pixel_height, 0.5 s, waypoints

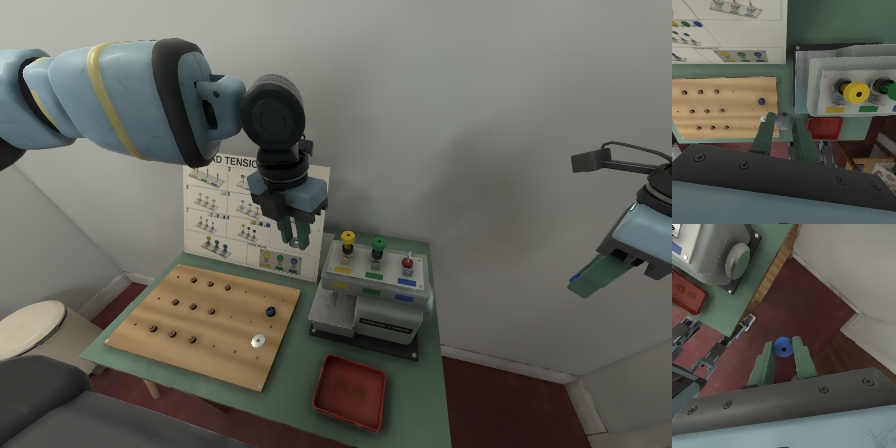R 334 253 174, 0 100 1, 82 0 58, 25. L -72 284 282, 0 100 -1, 89 0 -47, 25. Base. Head 13 41. Camera 505, 0 66 75, 100 0 0

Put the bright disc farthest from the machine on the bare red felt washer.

R587279252500500500494 L412237234501471500497 B500500500 E499500
